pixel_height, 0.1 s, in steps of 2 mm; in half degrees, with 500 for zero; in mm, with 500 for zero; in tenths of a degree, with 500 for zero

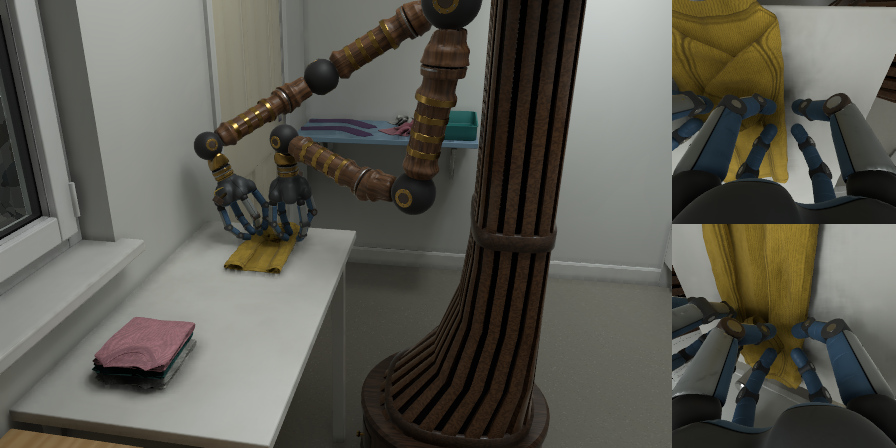R -248 688 1627, 43 90 -9, -49 31 81, 38, tips 0 -29 179, 29 0 179, 0 29 179, -29 0 179. L -127 684 1594, 7 100 -1, 83 -5 56, 38, tips 0 29 179, 29 0 179, 0 -29 179, -29 0 179. Base. Camera 1521, 0 38 92, 100 1 0

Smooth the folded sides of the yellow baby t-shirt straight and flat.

R254231413500500500499t500499500i500500500m500500500r500500501 L292233417500500500501t500500500i500500500m500500500r499500500 B500500500
